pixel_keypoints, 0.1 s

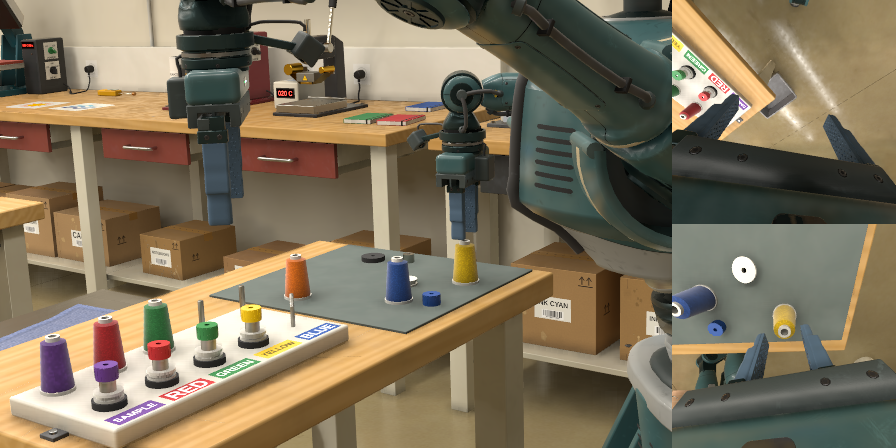R 198 6 1710, 5 97 22, 45 -21 87, 43. L -101 -24 1033, 5 97 22, 0 22 -98, 110. Base. Camera 479, -5 -97 -22

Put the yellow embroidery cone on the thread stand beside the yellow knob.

R625395501620517501634504501 L381266500
